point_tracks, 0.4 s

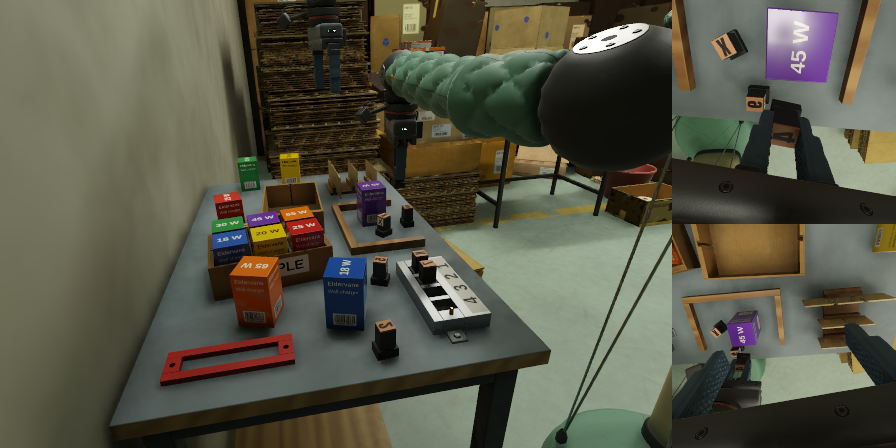R -20 -314 860, 5 91 41, -31 -38 87, 110. L 143 -117 857, 4 91 41, -3 -41 91, 21. Camera 372, -5 -91 -41
0: (322.9, 24.6, 0.811)
1: (335.0, 86.1, 0.803)
2: (318.4, 82.6, 0.917)
10: (399.7, 116.8, 0.807)
11: (396.6, 168.7, 0.875)
12: (399.9, 174.0, 0.838)

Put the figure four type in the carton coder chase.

0: (322.9, 24.4, 0.810)
1: (335.0, 85.9, 0.802)
2: (318.4, 82.5, 0.916)
10: (411.0, 109.6, 0.690)
11: (410.4, 171.9, 0.747)
12: (407.1, 174.8, 0.731)
